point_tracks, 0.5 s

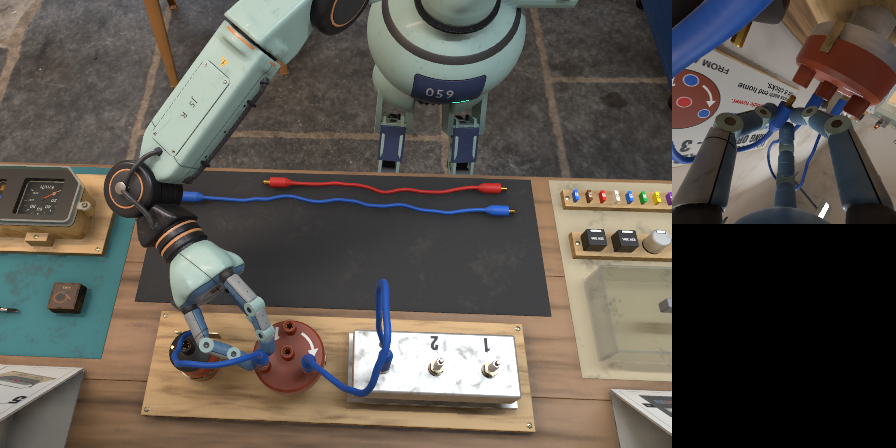R -95 152 637, 61 78 -16, 79 -55 28, 13, tips 0 -16 149, 9 10 146, -10 10 146. Base. Camera 772, -1 -46 -89
0: (200.9, 269.7, 0.656)
1: (245.3, 356.6, 0.632)
2: (267.9, 339.7, 0.641)
3: (0.000, -0.016, 0.149)
4: (0.009, 0.010, 0.146)
5: (-0.010, 0.010, 0.146)
base: (0.000, 0.000, 0.000)

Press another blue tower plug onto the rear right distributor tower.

0: (201.3, 271.7, 0.656)
1: (249.4, 355.8, 0.633)
2: (263.1, 345.7, 0.638)
3: (0.000, 0.010, 0.134)
4: (0.005, -0.007, 0.140)
5: (-0.005, -0.007, 0.139)
